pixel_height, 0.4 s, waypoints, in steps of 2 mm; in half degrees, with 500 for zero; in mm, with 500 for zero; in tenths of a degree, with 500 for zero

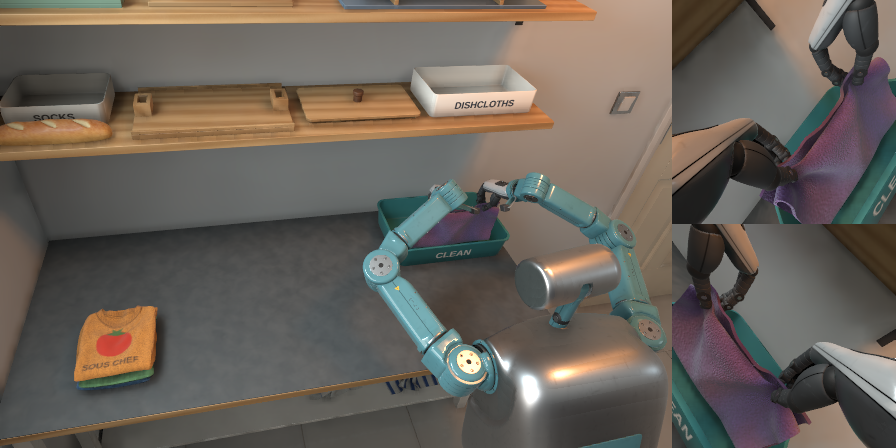R 537 955 1260, -5 98 21, -45 -21 87, 2, tips 17 45 124, 21 62 126, 4 61 124. L 367 956 1219, -4 98 20, -2 20 -98, 3, tips 16 -41 125, 22 -59 126, 4 -59 126. Base. Camera 1950, 4 64 77, 100 -7 0

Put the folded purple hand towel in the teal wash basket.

R477215472501500501498t501519492i499483494m500496498 L427220472501500501497t502478490i499515494m500508497 B500500500
